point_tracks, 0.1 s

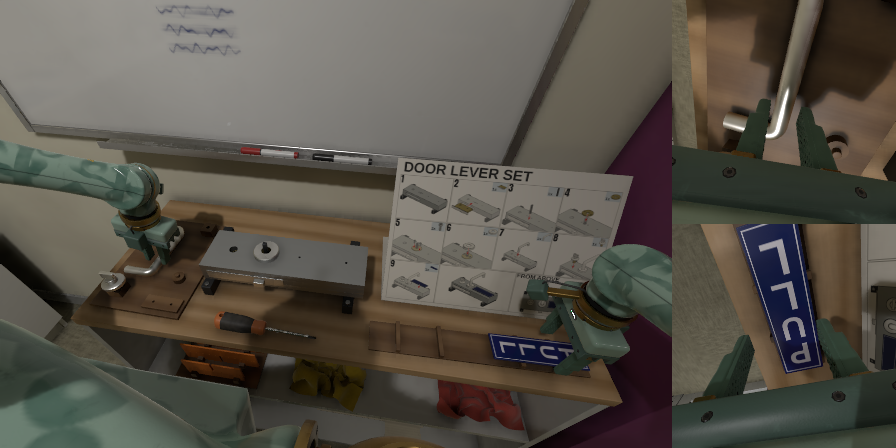R 385 217 542, 0 72 69, 15 -68 71, 63. L -407 73 706, -18 68 71, 97 25 0, 27. Base. Camera 584, 1 -72 -69
0: (595.0, 310.8, 0.459)
1: (564.0, 371.1, 0.512)
2: (547.1, 325.0, 0.572)
10: (142.5, 218.7, 0.621)
11: (166.4, 257.8, 0.706)
12: (146.4, 252.5, 0.706)
base: (0.000, 0.000, 0.000)

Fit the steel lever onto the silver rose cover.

0: (595.0, 310.9, 0.459)
1: (564.0, 371.1, 0.513)
2: (547.1, 325.1, 0.572)
10: (143.6, 222.2, 0.627)
11: (167.1, 260.5, 0.712)
12: (147.3, 255.3, 0.712)
